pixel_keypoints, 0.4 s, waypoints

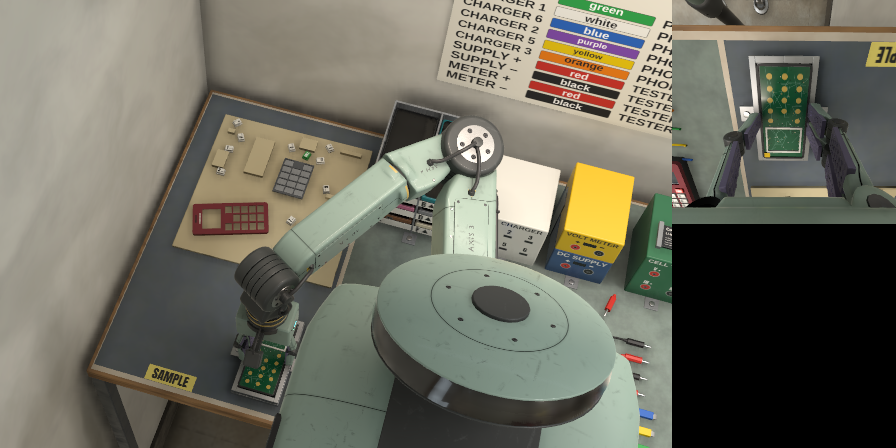R -109 202 1607, -5 51 86, -96 -26 9, 59. Base. Camera 1525, 5 -51 -86

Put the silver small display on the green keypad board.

R437604494457663495416647494 B500500500
